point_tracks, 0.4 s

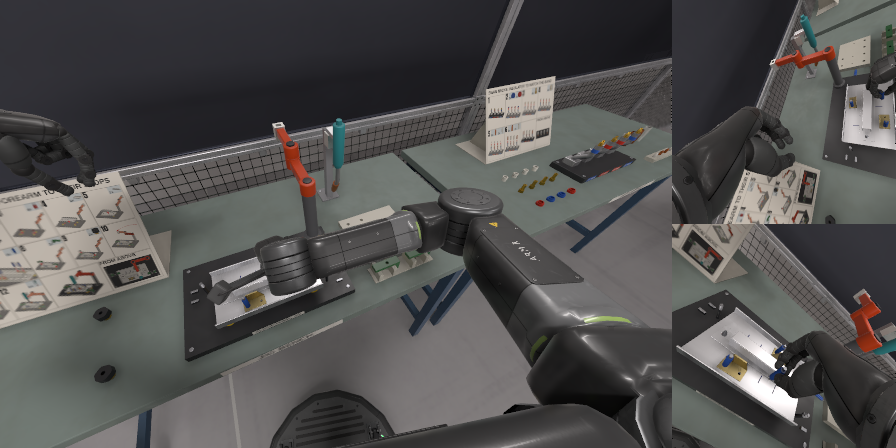R -141 113 555, -5 62 78, -49 -70 53, 3, tips 15 39 124, 24 58 125, 6 55 125, -10 43 56, -22 42 51. L -425 -67 396, 0 68 73, -44 66 -61, 12, tips 15 -33 125, 24 -60 126, 6 -61 125, -10 -40 66, -22 -39 60. Base. Head -9 47. Camera 616, 0 -68 -73
0: (263.4, 243.2, 0.461)
1: (274.9, 276.8, 0.549)
2: (271.3, 268.8, 0.561)
3: (0.015, 0.039, 0.124)
4: (0.024, 0.058, 0.125)
5: (0.006, 0.055, 0.125)
6: (-0.010, 0.043, 0.056)
7: (-0.022, 0.042, 0.051)
10: (-1.7, 105.1, 0.308)
11: (61.8, 187.3, 0.386)
12: (83.7, 176.1, 0.406)
13: (0.015, -0.033, 0.125)
14: (0.024, -0.060, 0.126)
15: (0.006, -0.061, 0.125)
16: (-0.010, -0.040, 0.066)
17: (-0.022, -0.039, 0.060)
base: (0.000, 0.000, 0.000)
head: (-0.155, 0.819)

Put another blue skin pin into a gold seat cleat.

0: (240.9, 262.5, 0.459)
1: (256.0, 292.2, 0.548)
2: (254.0, 284.5, 0.559)
3: (0.016, 0.049, 0.120)
4: (0.023, 0.053, 0.123)
5: (0.006, 0.051, 0.123)
7: (-0.021, 0.042, 0.051)
10: (-1.5, 105.1, 0.308)
11: (62.0, 187.2, 0.386)
12: (83.8, 176.2, 0.406)
17: (-0.021, -0.039, 0.059)
